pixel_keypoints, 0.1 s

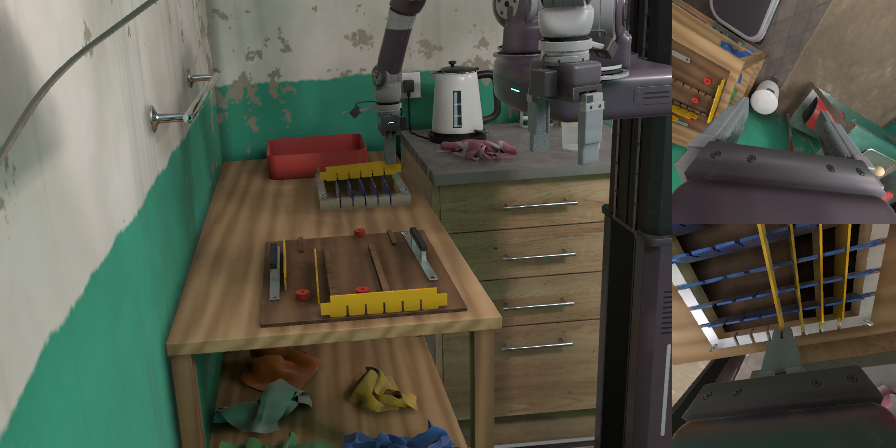R 146 -175 2123, 6 95 30, -6 -29 95, 2. L 321 -107 1115, 6 95 30, 41 25 -88, 94. Base. Camera 571, -6 -95 -30

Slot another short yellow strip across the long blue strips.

R551338501553405503552404499 L726259500 B500500500
